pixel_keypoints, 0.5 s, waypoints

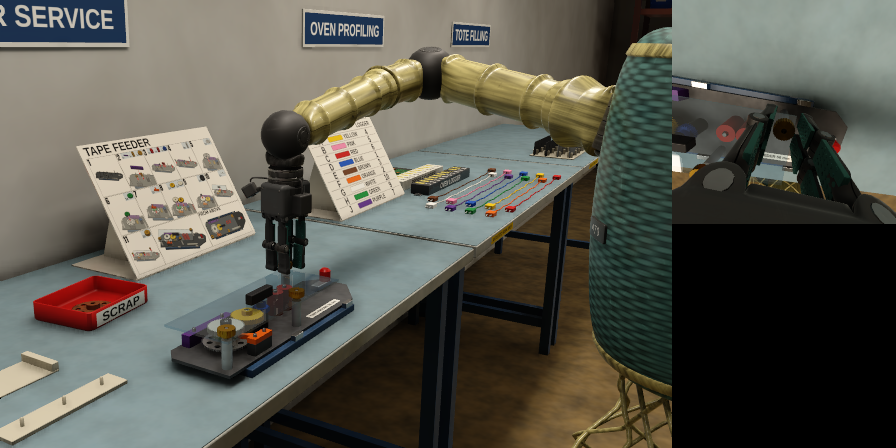R -93 66 1299, -2 97 26, 59 -20 78, 30. Base. Camera 488, 2 -97 -25

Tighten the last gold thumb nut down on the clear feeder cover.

R449457501452558498445546503 B500500500
